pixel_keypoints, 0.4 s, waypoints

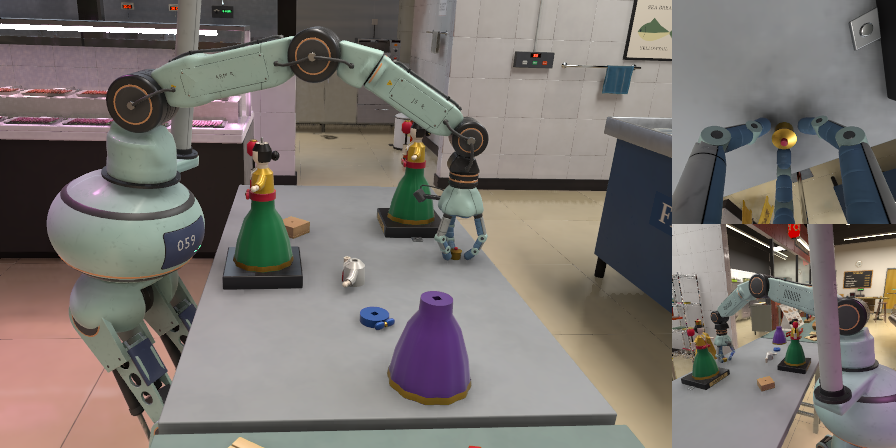R 262 59 1231, -3 94 34, 79 -18 58, 36, tips 0 -26 146, 23 13 146, -22 13 147. Base. Camera 476, 3 -94 -33

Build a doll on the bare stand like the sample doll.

R623461500614541506622537493t500515496i485491495m516490495 B499500500
